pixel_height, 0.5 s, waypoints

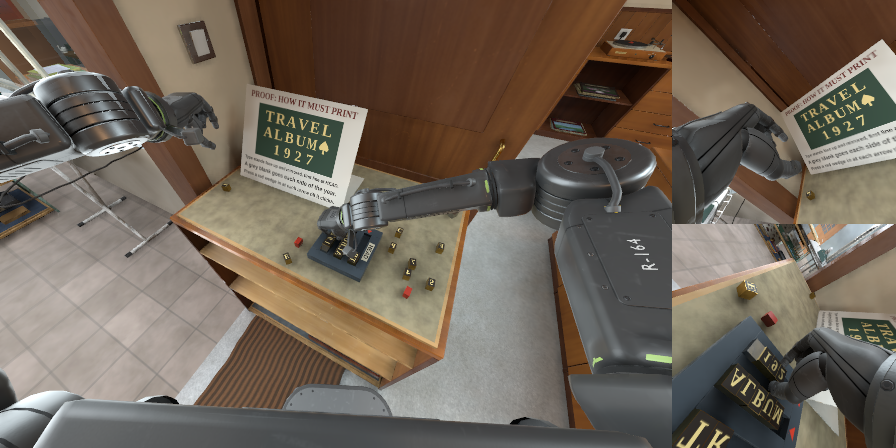R -8 488 374, 11 97 23, -88 -1 47, 13, tips 12 22 104, 13 56 105, 5 38 53, -8 35 47, -18 35 43. L -243 223 422, 3 88 47, -4 47 -88, 20, tips 12 -17 105, 12 -61 106, 5 -37 62, -8 -34 55, -18 -33 50. Base. Camera 538, 0 76 65, 100 0 0

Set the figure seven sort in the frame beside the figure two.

R333225090499500500505t500496500i500504500m500499508r499501504l500499504 L212133315500500500499t500500500i500500500m500500500r500500499l500500500 B500500500
